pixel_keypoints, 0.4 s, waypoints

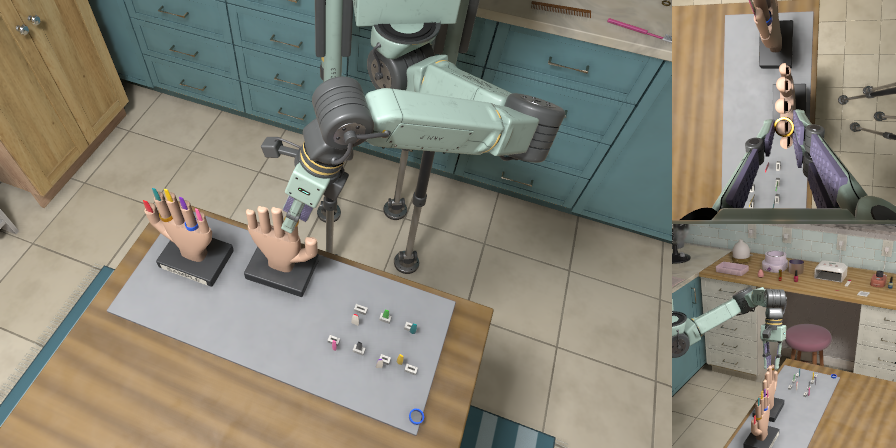R -69 -13 880, -32 52 79, 34 -72 61, 23. Camera 919, 1 -57 -82

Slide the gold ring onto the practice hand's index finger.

R477445529454514534462492525
